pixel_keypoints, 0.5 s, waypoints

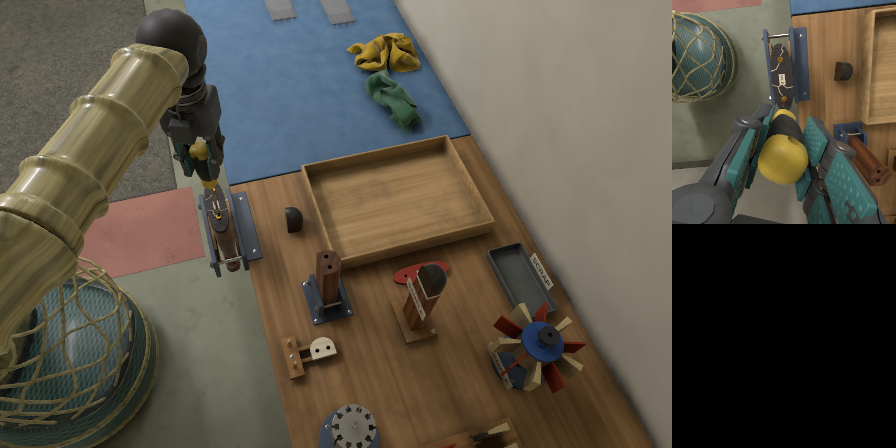R -222 -107 843, -5 53 84, 99 10 -1, 31. Base. Camera 983, 5 -53 -85

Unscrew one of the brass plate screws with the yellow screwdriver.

R353325500366397506369410495
